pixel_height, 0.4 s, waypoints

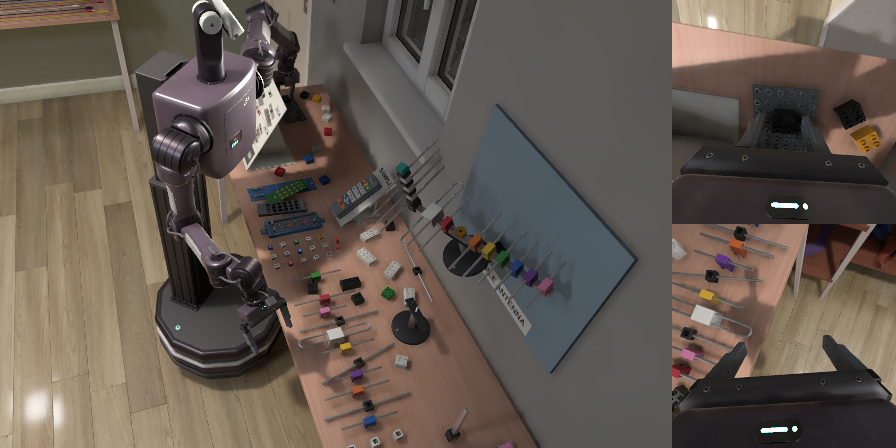R -56 1339 823, 34 88 -34, -71 0 -71, 110. L -96 1417 2066, 0 100 0, 92 0 40, 50. Base. Camera 1448, 6 73 68, 100 -9 0

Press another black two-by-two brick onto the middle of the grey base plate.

R271335109 L285089062500501499500 B500500500
